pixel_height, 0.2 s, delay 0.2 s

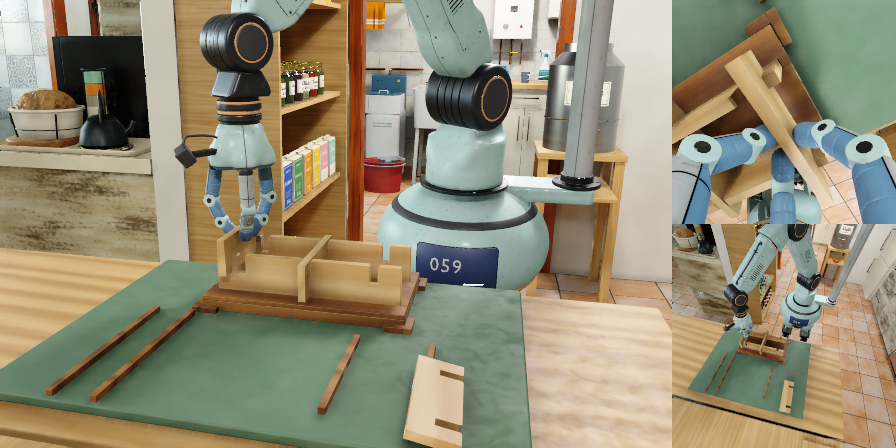R -128 254 865, 0 100 0, -27 0 96, 12, tips 0 -13 146, 14 8 146, -11 5 145. Base. Camera 358, 0 27 96, 100 0 0

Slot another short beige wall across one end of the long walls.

R247228104500500500488t500507497i488492494m509497496 B500500500
